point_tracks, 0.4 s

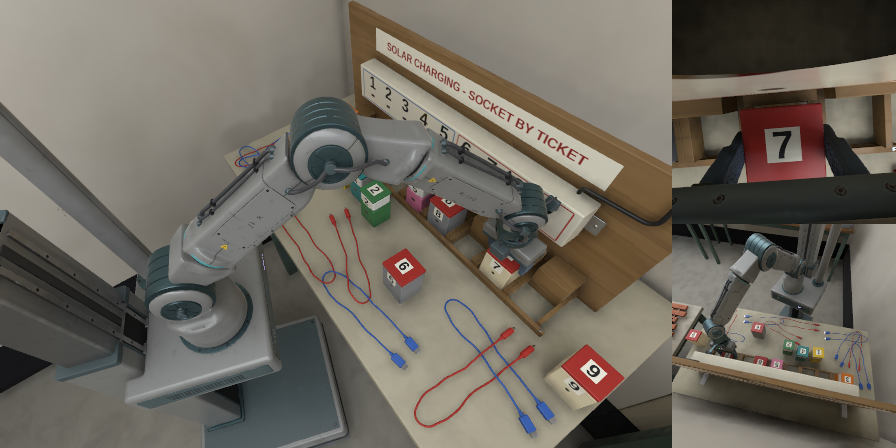R 380 72 769, 32 44 84, 54 65 -54, 71. Base. Camera 784, -10 -59 -80
0: (513.3, 232.9, 0.669)
1: (491.2, 241.7, 0.794)
2: (524.3, 270.4, 0.745)
base: (0.000, 0.000, 0.000)

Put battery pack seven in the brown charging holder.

0: (513.1, 232.4, 0.669)
1: (489.0, 239.7, 0.798)
2: (526.4, 272.1, 0.742)
